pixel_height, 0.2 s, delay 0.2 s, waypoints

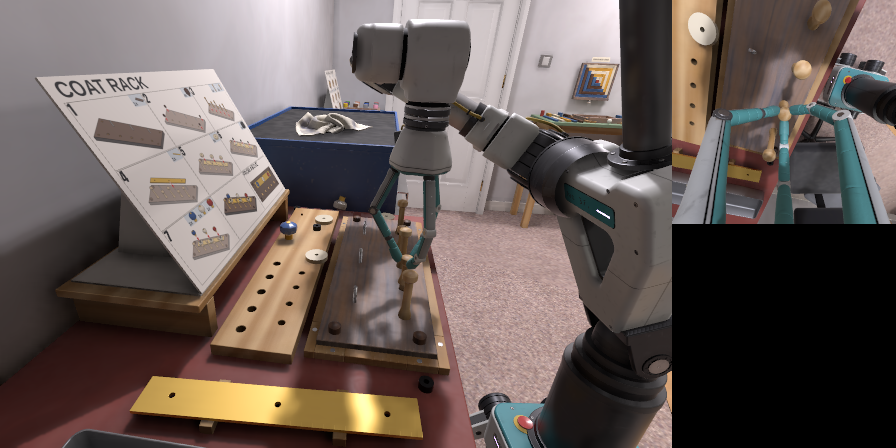R 122 283 487, 0 100 0, 95 0 -31, 15, tips 0 -13 198, 12 8 199, -12 7 199. Base. Camera 362, 1 42 91, 100 -3 0

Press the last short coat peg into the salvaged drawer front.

R406258077500501500485t500512496i482489492m520489491 B500500500
